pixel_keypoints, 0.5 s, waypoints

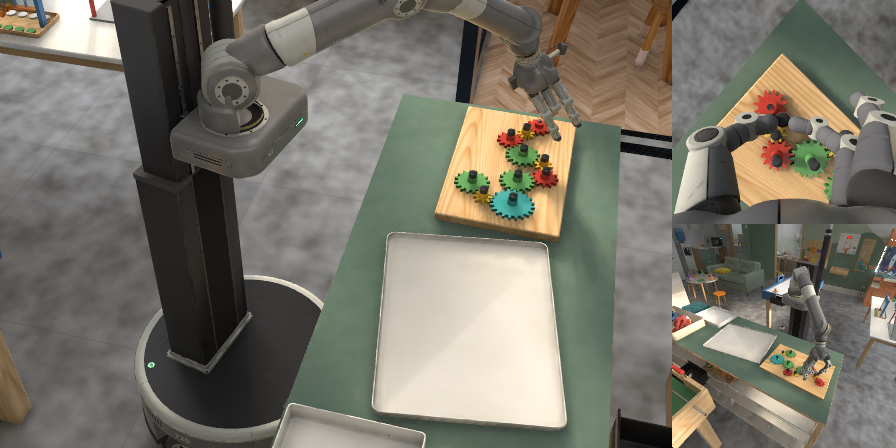R 530 -295 2166, 38 59 71, 40 59 -70, 12, tips 0 -20 158, 30 94 176, 0 16 160, -30 96 176. Base. Camera 1350, 0 -74 -67

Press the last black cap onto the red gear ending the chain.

R693287520701332518705338522t500505498i500500500m500493496r500500500 B500500500
